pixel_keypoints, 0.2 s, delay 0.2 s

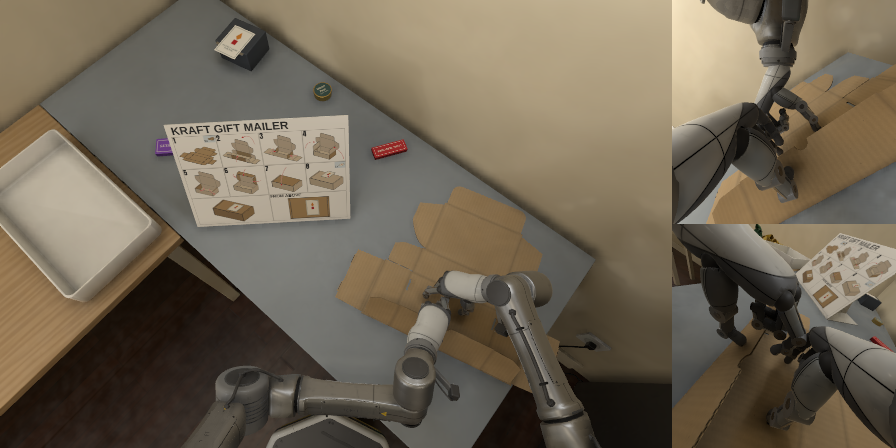R 269 200 998, -8 51 86, -87 -46 19, 52, tips 11 3 133, 16 97 135, 7 47 78, -11 44 70. L 231 229 958, 12 12 98, -41 91 -6, 22, tips 15 -24 122, 17 -76 123, 7 -48 71, -11 -45 63. Base. Camera 1026, -2 -35 -93

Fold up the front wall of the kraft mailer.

R621592506617629506594610504t500501501i500501500m500500500r500500499 L595672479587668483593647481t500495500i500504500m500501502r500500502 B500500500
